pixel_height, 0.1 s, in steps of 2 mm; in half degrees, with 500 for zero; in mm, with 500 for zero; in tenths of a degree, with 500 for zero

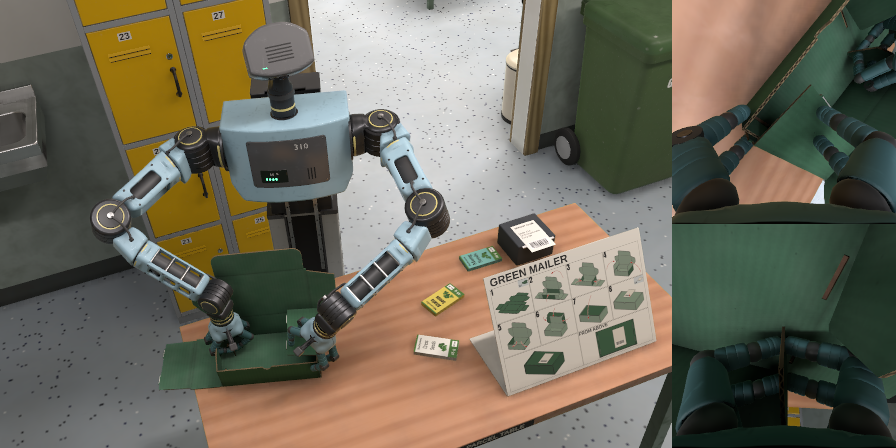R -387 1411 1156, -1 99 11, -92 4 -38, 0, tips 19 -7 108, 19 6 108, -19 7 102, -19 -5 101. L -179 1341 1074, -40 89 23, -65 -45 61, 65, tips 18 40 125, 19 -42 126, -19 -41 126, -19 41 125. Base. Camera 2223, -5 65 75, 100 8 0

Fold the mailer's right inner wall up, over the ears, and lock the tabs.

R232348401498500499500t500508493i500488489m500488497r500510498 L305349440501494501499t500501501i500501500m500499500r500500500 B500500500
